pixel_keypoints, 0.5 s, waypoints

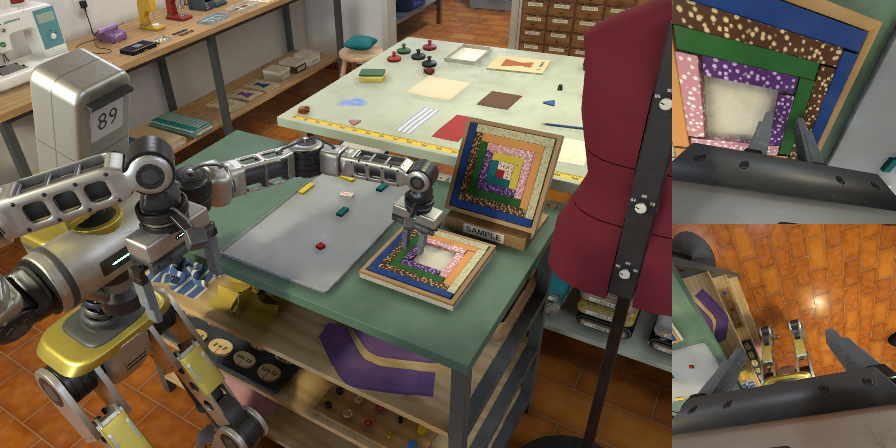R -222 96 886, 8 82 56, -57 50 -65, 110. L 191 56 1480, -2 79 62, -83 -36 44, 30. Base. Camera 927, -8 -82 -56

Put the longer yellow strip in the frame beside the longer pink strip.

R331496500 L581471498570525496585535497 B500500500
